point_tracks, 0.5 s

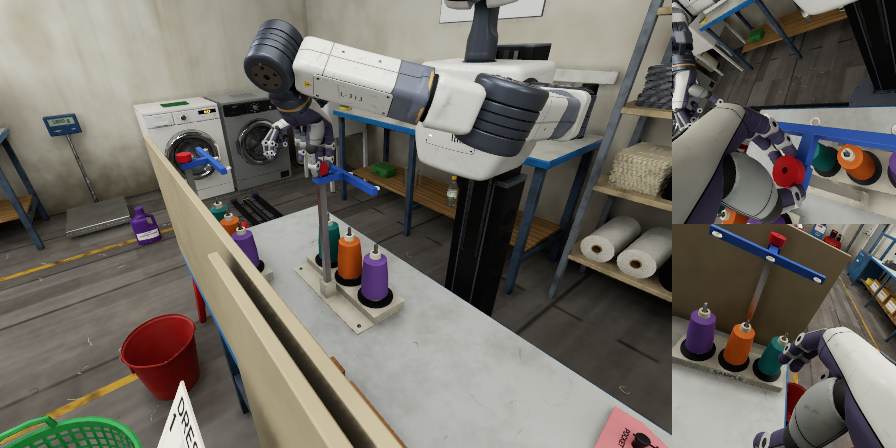R -144 -193 962, -5 98 19, -90 4 -43, 73, tips 15 3 124, 24 91 126, 6 91 125, -10 40 66, -22 39 59. L -31 -110 639, 5 87 49, -28 48 -83, 25, tips 15 -25 125, 24 -65 125, 6 -65 125, -10 -43 56, -22 -42 51. Camera 535, -4 -87 -49
0: (286.0, 112.6, 0.939)
1: (300.5, 156.7, 0.982)
2: (269.2, 155.2, 0.942)
3: (0.015, 0.003, 0.124)
4: (0.024, 0.091, 0.126)
5: (0.006, 0.091, 0.125)
6: (-0.010, 0.040, 0.066)
7: (-0.022, 0.039, 0.059)
10: (314.0, 100.2, 0.580)
11: (314.9, 170.0, 0.620)
12: (322.5, 162.0, 0.658)
13: (0.015, -0.025, 0.125)
14: (0.024, -0.065, 0.125)
15: (0.006, -0.065, 0.125)
16: (-0.010, -0.043, 0.056)
17: (-0.022, -0.042, 0.051)

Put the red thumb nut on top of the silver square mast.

0: (285.9, 112.6, 0.939)
1: (300.5, 156.8, 0.981)
2: (269.2, 155.2, 0.941)
4: (0.024, 0.091, 0.125)
7: (-0.021, 0.039, 0.058)
10: (314.5, 101.1, 0.581)
11: (324.9, 172.5, 0.611)
12: (313.6, 161.5, 0.668)
13: (0.015, -0.015, 0.125)
14: (0.024, -0.078, 0.125)
15: (0.006, -0.079, 0.125)
16: (-0.010, -0.040, 0.061)
17: (-0.021, -0.041, 0.055)
